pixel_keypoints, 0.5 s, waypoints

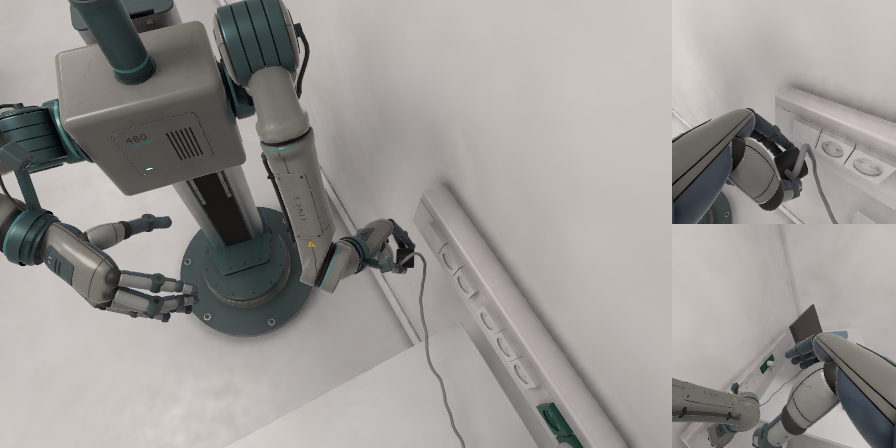R -196 39 537, 77 -6 64, 49 71 -51, 93, tips 15 -10 122, 21 103 119, 4 105 123, -13 105 119, -28 101 98. L 133 59 862, 62 46 64, -19 87 -45, 31, tips 13 -19 122, 26 -66 123, 6 -63 123, -8 -28 64, -17 -31 56. Camera 1719, 0 -42 -91

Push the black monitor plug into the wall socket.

R224566500 L537501493564555510569530496t506465488i495519495m499516493r500500499l500500500
